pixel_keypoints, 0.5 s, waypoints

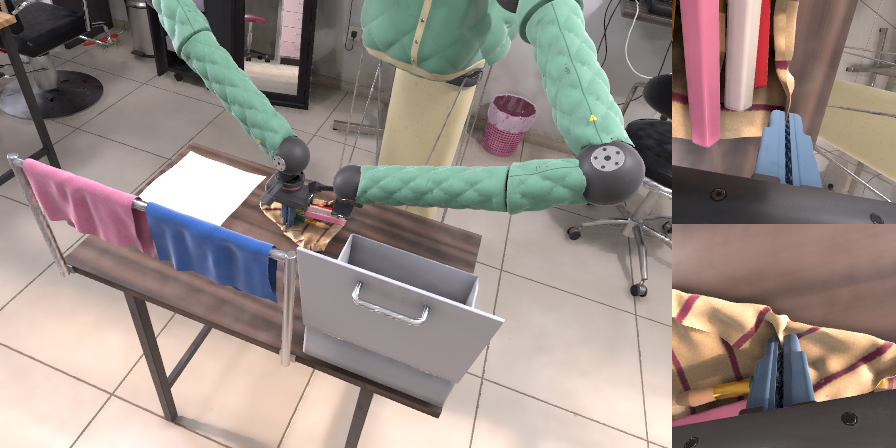R -123 -8 1262, -10 72 69, -93 -31 19, 2. L 22 -55 1301, -7 16 98, 34 -92 18, 2. Camera 1653, 10 -72 -69

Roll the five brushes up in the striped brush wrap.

R452438495456494495446489496 L511453500509460501506475499
